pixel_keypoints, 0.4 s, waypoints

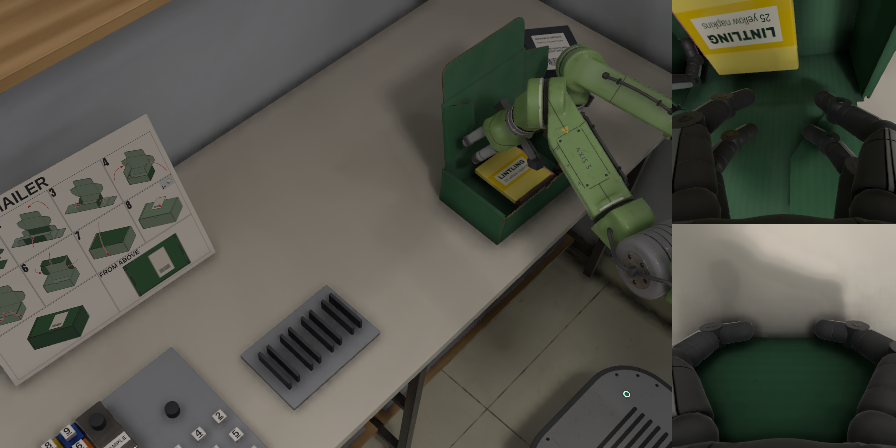R 450 -137 1655, -2 61 79, 69 58 -43, 48, tips 19 -32 131, 18 32 131, -18 31 130, -18 -33 131. L 292 -156 1513, -20 16 97, -86 44 -25, 52, tips 19 34 146, 18 -34 146, -18 -34 146, -18 27 146. Base. Camera 1237, 0 -60 -80

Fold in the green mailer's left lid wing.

R723350506696395507725424505t500499501i500501500m500502505r500500503 L687359484645403485676371486t500500500i500500500m500499500r500509501 B500500500
